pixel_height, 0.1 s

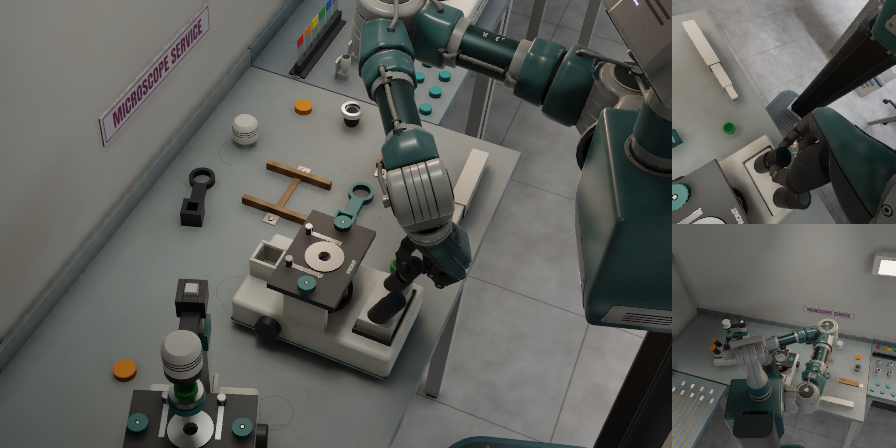R 162 1041 885, -39 91 18, 92 36 14, 12, tips 15 28 124, 16 65 125, 7 45 63, -10 42 56, -22 42 51. Base. Camera 1186, 4 73 68, 100 -5 0

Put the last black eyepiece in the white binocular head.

R413266141500500500488t501516495i501485495m500499501r500500500l500500500 B500500500
